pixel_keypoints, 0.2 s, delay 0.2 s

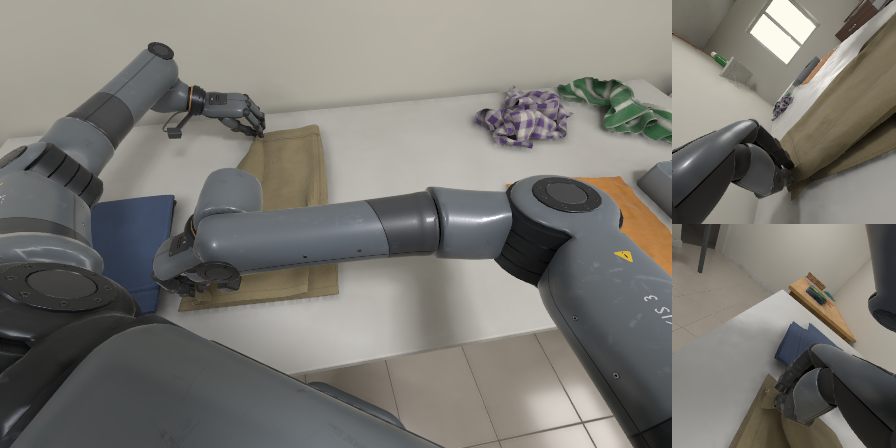R -239 108 504, -3 58 81, -99 7 -9, 0, tips 17 41 122, 24 56 125, 6 58 125, -13 51 121. L -207 -238 758, 40 32 86, -91 27 32, 0, tips 17 -43 123, 24 -56 126, 6 -54 125, -13 -48 121. Base. Head 22 54. Camera 1309, 0 -58 -81

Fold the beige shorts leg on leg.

R331534481369587485356589485t503523489i499485494m500491496r500501500 L386311493417361494423357494t502489496i499511496m500505498r500500500 E500500
